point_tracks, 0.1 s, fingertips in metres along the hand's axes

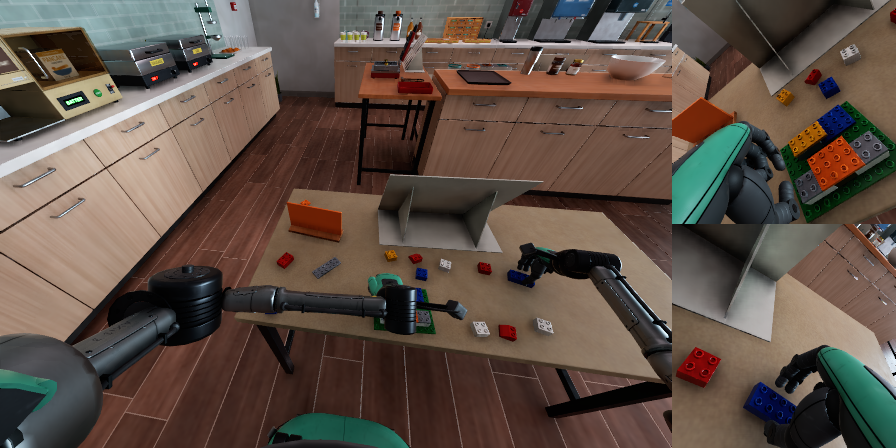R 569 150 692, 1 72 70, 43 -63 65, 39, tips 15 20 124, 23 73 126, 7 74 125, -10 40 66, -22 39 60. L 131 204 580, 1 72 70, -10 69 -71, 5, tips 17 -32 106, 18 -61 108, 6 -44 74, -10 -40 66, -21 -39 59. Base. Head 7 40. Camera 1351, -1 -72 -70
0: (549.8, 247.4, 0.608)
1: (525.2, 280.8, 0.673)
2: (523.1, 265.6, 0.711)
3 thumb: (0.015, 0.020, 0.124)
4 index: (0.023, 0.073, 0.126)
5 middle: (0.007, 0.074, 0.125)
6 ring: (-0.010, 0.040, 0.066)
7 little: (-0.022, 0.039, 0.060)
10: (395.1, 277.6, 0.496)
11: (387.4, 308.7, 0.571)
12: (386.7, 299.3, 0.589)
13 thumb: (0.017, -0.032, 0.106)
14 index: (0.018, -0.061, 0.108)
15 middle: (0.006, -0.044, 0.074)
16 ring: (-0.010, -0.040, 0.066)
17 little: (-0.021, -0.039, 0.059)
base: (0.000, 0.000, 0.000)
head: (0.121, 0.697)

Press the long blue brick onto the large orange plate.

0: (546.7, 250.3, 0.617)
1: (522.6, 281.8, 0.685)
2: (521.0, 268.9, 0.717)
3 thumb: (0.015, 0.025, 0.124)
4 index: (0.023, 0.068, 0.126)
5 middle: (0.007, 0.069, 0.125)
6 ring: (-0.010, 0.040, 0.067)
7 little: (-0.021, 0.040, 0.060)
10: (395.1, 277.6, 0.496)
11: (387.4, 308.7, 0.571)
12: (386.8, 299.4, 0.589)
13 thumb: (0.017, -0.033, 0.107)
15 middle: (0.006, -0.044, 0.075)
16 ring: (-0.010, -0.040, 0.065)
17 little: (-0.021, -0.039, 0.060)
